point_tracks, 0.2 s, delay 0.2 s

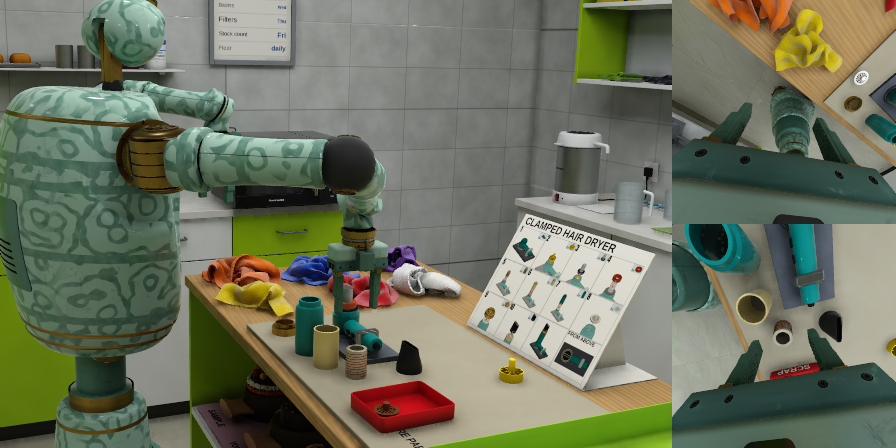R 40 157 1677, -3 98 20, 92 -5 39, 64. L -290 -70 2053, -3 98 20, 74 16 -65, 86. Base. Camera 647, 3 -98 -21
0: (357.1, 243.3, 1.653)
1: (335.4, 304.6, 1.661)
2: (374.3, 300.8, 1.694)
10: (214.5, 144.4, 2.028)
11: (229.0, 197.1, 2.018)
12: (200.4, 191.2, 2.087)
base: (0.000, 0.000, 0.000)

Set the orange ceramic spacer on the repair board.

0: (352.9, 218.4, 1.733)
1: (331.0, 277.2, 1.739)
2: (370.9, 273.8, 1.774)
10: (214.5, 144.5, 2.029)
11: (229.0, 197.1, 2.019)
12: (200.4, 191.2, 2.088)
